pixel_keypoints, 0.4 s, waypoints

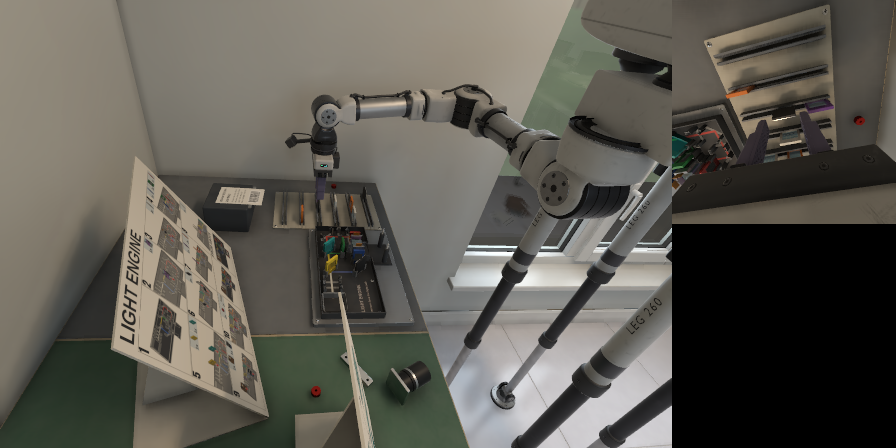R -46 -95 977, -10 79 60, -9 -61 79, 44. Base. Camera 1389, 10 -79 -60

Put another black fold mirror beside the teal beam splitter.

R485403517483468516481450516 B500500500
